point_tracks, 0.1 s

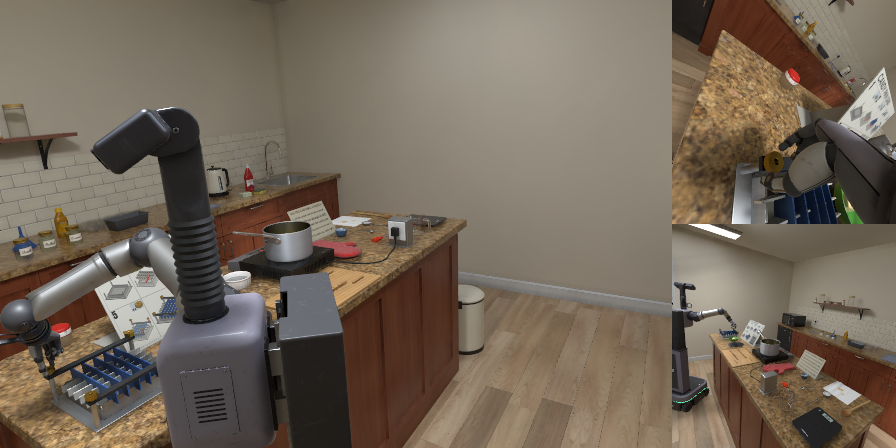R -690 344 1105, 8 96 25, -26 -22 94, 22, tips 12 15 105, 13 63 105, 5 36 62, -9 34 55. Base. Camera 657, -8 -96 -26
0: (35.4, 320.7, 1.074)
1: (44.5, 370.9, 1.085)
2: (50.2, 361.9, 1.124)
3: (0.012, 0.015, 0.105)
4: (0.013, 0.063, 0.105)
5: (0.005, 0.036, 0.062)
6: (-0.009, 0.034, 0.055)
base: (0.000, 0.000, 0.000)

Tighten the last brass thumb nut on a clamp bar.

0: (35.9, 320.7, 1.074)
1: (49.7, 369.5, 1.089)
2: (45.5, 363.3, 1.119)
